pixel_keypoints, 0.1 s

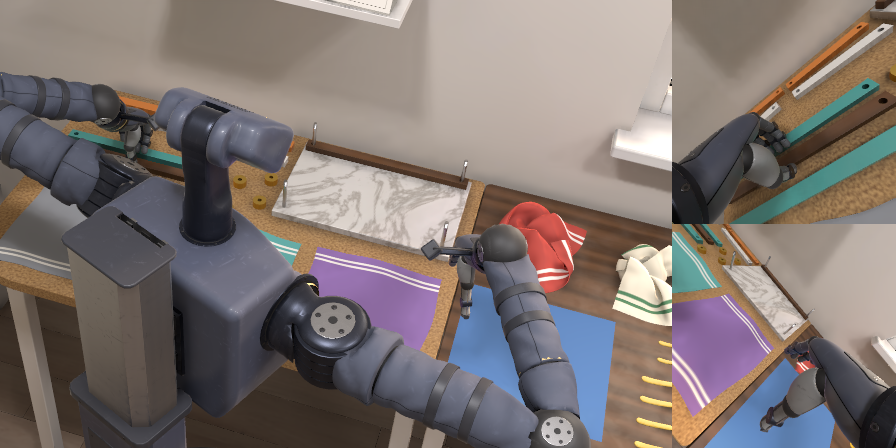R 212 104 1679, -8 72 69, -4 -69 72, 96, tips 15 -12 123, 21 106 124, 4 106 125, -13 107 122, -28 104 102. L -408 -144 2037, -8 72 69, -28 64 -71, 26, tips 15 -26 125, 21 -68 125, 4 -68 126, -13 -68 121, -27 -70 109. Base. Camera 2144, 8 -72 -69

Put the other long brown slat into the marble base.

R635515500 L299328502297409501307386503t500500500i500500500m499499500r500500500l500500500
